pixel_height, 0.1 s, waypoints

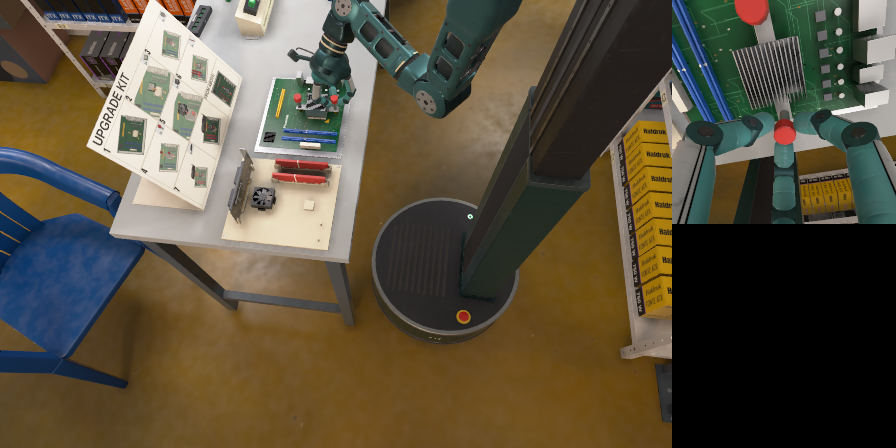R -82 902 758, 0 100 0, 77 0 63, 20, tips 0 -19 152, 16 9 152, -15 9 153. Base. Camera 968, -8 91 41, 100 9 0

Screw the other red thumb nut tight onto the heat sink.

R334097066499477499493t500503499i495497498m505497497 B500500500
